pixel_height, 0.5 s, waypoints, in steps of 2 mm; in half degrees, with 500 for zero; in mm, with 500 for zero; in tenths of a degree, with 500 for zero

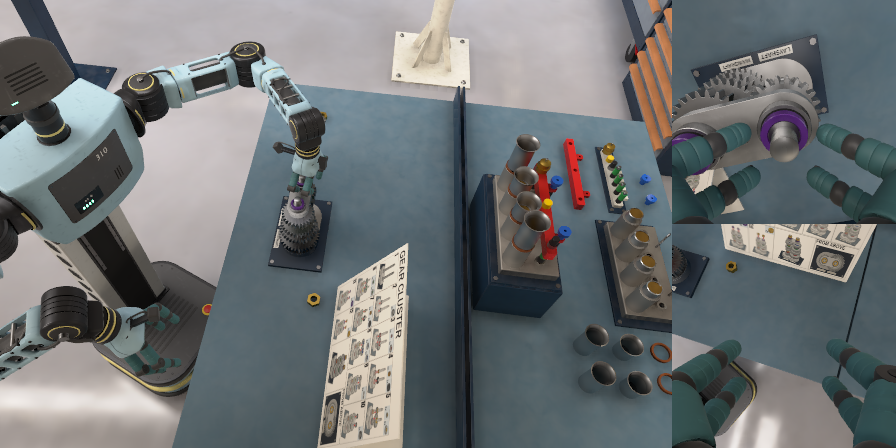R -293 948 348, 49 86 11, 20 1 -98, 70, tips 19 -43 130, 19 43 131, -19 43 131, -19 -42 131. L -39 1068 829, 0 100 0, 37 0 93, 46, tips 19 31 115, 19 -32 115, -19 -26 112, -19 26 112. Base. Camera 2113, 3 83 55, 100 -3 0

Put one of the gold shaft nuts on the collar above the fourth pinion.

R166342582500500500501t500499500i500501500m500500500r500499500 L308182526500500500493t500497497i500503497m500499499r500501499 B500500500
